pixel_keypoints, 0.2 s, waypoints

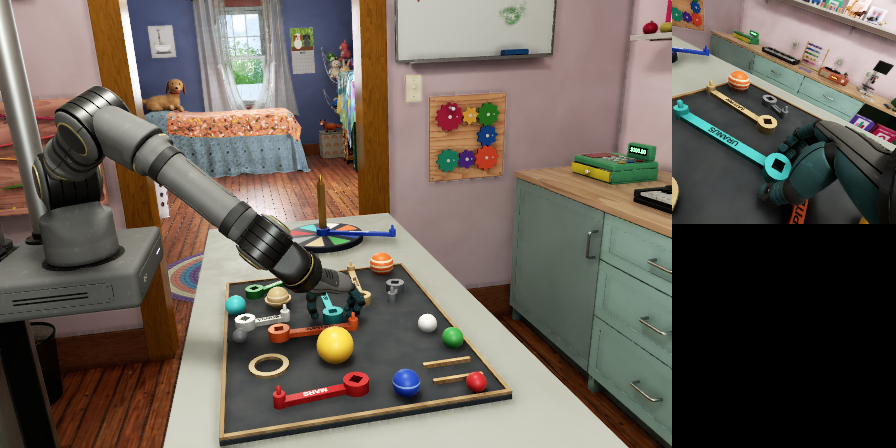R -6 147 879, -4 75 66, 98 -11 18, 45, tips 13 10 104, 18 68 105, 3 68 106. Base. Camera 421, -5 -96 -29

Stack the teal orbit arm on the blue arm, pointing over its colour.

R498554500480631502510625499t500509500i500491500m500491500 B500500500
